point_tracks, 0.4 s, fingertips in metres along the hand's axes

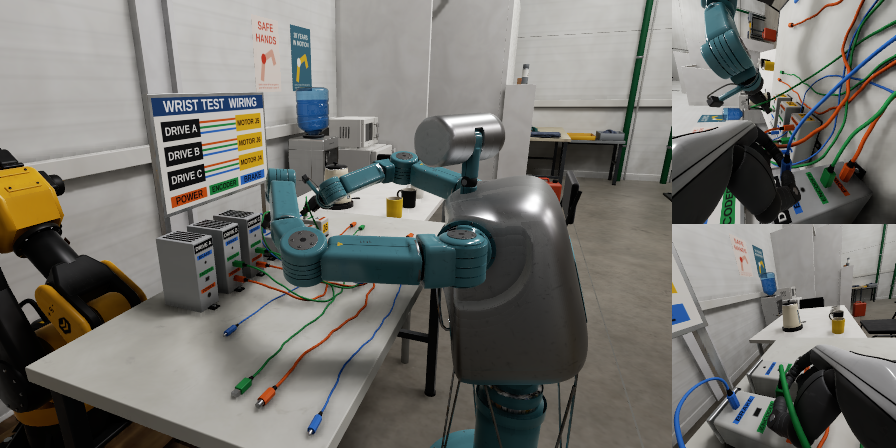R -111 -38 1487, -69 54 49, 40 -28 87, 5, tips 18 33 107, 19 59 108, 6 46 62. L -197 6 1233, -58 66 48, -40 28 -87, 2, tips 19 -35 107, 18 -59 109, 6 -45 63. Base. Camera 530, -2 -95 -30
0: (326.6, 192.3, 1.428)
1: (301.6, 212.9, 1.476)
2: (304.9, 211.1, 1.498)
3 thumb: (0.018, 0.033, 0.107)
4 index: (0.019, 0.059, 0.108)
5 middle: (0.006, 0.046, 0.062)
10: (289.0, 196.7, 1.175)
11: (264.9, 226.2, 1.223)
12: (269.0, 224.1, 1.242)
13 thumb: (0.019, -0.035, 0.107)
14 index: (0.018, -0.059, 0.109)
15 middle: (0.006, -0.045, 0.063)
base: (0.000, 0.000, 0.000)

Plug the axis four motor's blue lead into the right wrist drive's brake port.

0: (316.1, 191.8, 1.440)
1: (293.9, 213.6, 1.493)
2: (296.8, 212.2, 1.510)
3 thumb: (0.019, 0.042, 0.102)
4 index: (0.020, 0.050, 0.103)
10: (287.1, 209.8, 1.185)
11: (262.1, 236.4, 1.237)
12: (266.0, 234.3, 1.254)
13 thumb: (0.020, -0.053, 0.095)
14 index: (0.022, -0.040, 0.097)
